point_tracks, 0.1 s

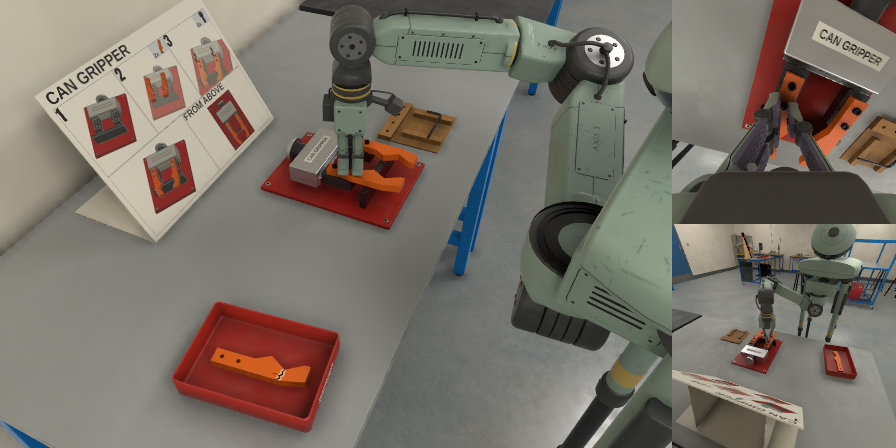R 27 -110 997, 1 71 71, 8 -71 70, 9. Base. Camera 712, -2 -70 -71
0: (350.3, 106.2, 0.913)
1: (349.3, 167.6, 0.987)
2: (350.2, 157.7, 1.008)
base: (0.000, 0.000, 0.000)

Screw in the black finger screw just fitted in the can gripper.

0: (350.3, 106.9, 0.909)
1: (345.8, 167.3, 0.986)
2: (353.9, 159.7, 1.002)
